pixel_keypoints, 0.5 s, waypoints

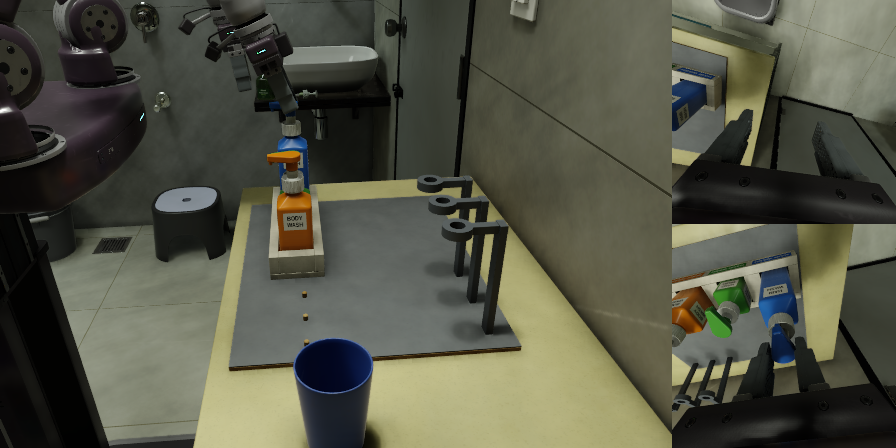R -86 -223 970, 38 80 46, -7 -48 88, 28. L -200 -312 1150, 16 86 49, -17 -46 87, 73. Base. Camera 1420, -2 -88 -47

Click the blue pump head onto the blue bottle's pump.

R424229501452327506452318497 L394199500409278500409293500 B500500500
